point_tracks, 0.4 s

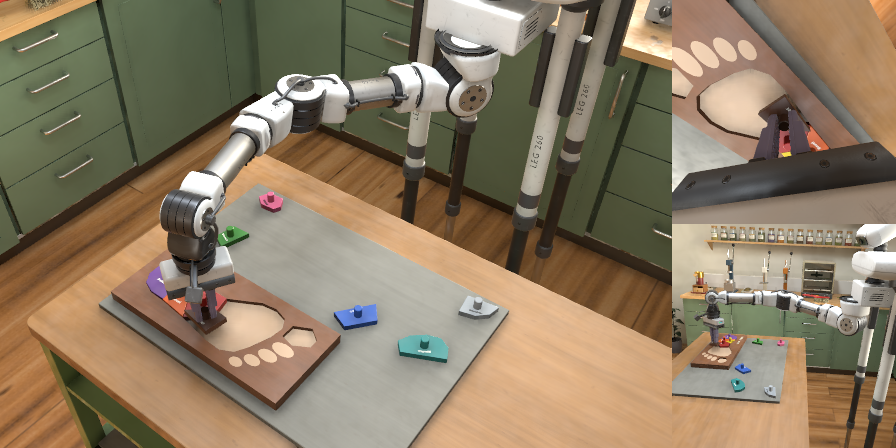R -226 151 1207, 0 74 67, -93 24 -27, 14. Base. Camera 1000, 1 -74 -67
0: (194.8, 261.3, 1.127)
1: (213.6, 307.9, 1.212)
2: (194.4, 313.2, 1.203)
base: (0.000, 0.000, 0.000)

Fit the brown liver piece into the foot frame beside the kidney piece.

0: (194.9, 264.2, 1.132)
1: (209.3, 311.4, 1.215)
2: (198.0, 314.5, 1.210)
